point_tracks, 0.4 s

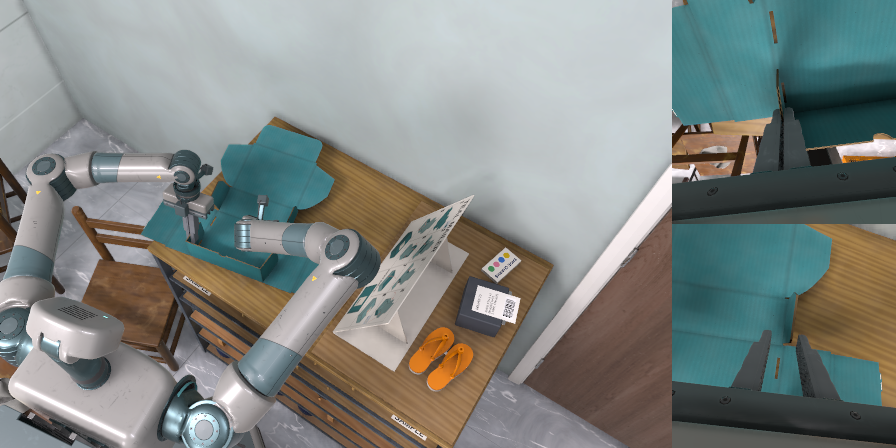R -151 8 1729, 23 -7 97, 93 31 -20, 34. L -408 38 1728, -9 70 71, 93 32 -20, 2. Base. Camera 1544, 0 -53 -85
0: (267.5, 229.3, 1.612)
1: (273.2, 222.8, 1.734)
2: (290.5, 228.8, 1.723)
10: (188.3, 205.7, 1.643)
11: (195.0, 237.4, 1.725)
12: (188.2, 234.9, 1.730)
base: (0.000, 0.000, 0.000)

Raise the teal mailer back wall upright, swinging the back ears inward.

0: (274.3, 210.7, 1.616)
1: (275.4, 217.4, 1.738)
2: (292.7, 223.4, 1.727)
10: (188.4, 205.7, 1.644)
11: (194.8, 237.4, 1.726)
12: (188.6, 235.1, 1.730)
